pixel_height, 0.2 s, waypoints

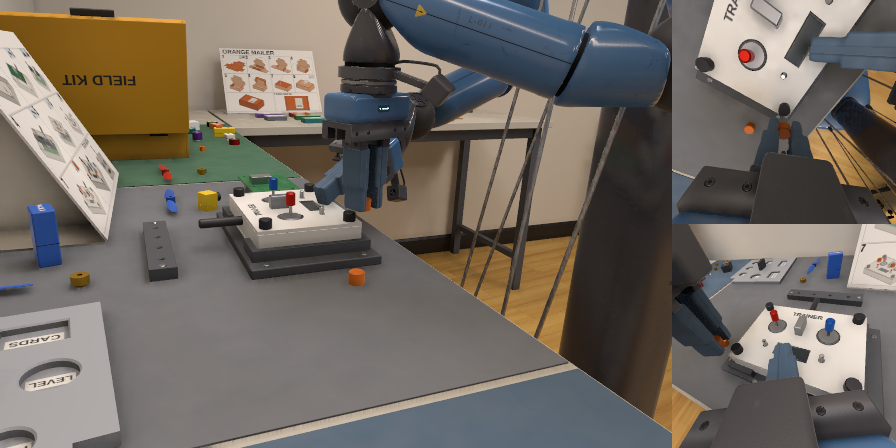R -10 175 700, -59 39 -70, -76 0 64, 0. L 37 160 613, 0 100 1, 74 0 67, 16. Base. Camera 238, 1 30 95, 100 -3 0

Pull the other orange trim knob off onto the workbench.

R325195056501500498500 L383224056499500500484 B500500500
